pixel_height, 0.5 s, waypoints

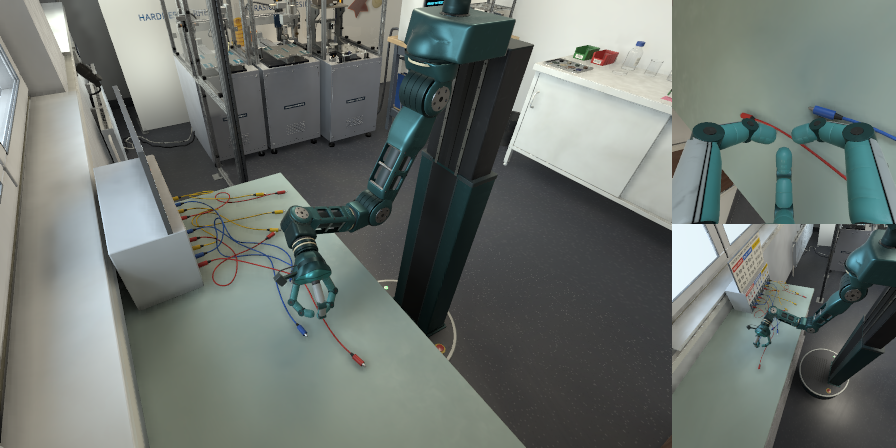R -26 733 523, 19 80 -57, -26 60 76, 20, tips 0 -19 136, 16 9 136, -16 9 136. Base. Camera 792, 1 64 76, 100 -2 0

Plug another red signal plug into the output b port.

R349345033501453500501t500500500i500500500m500500500 B500500499
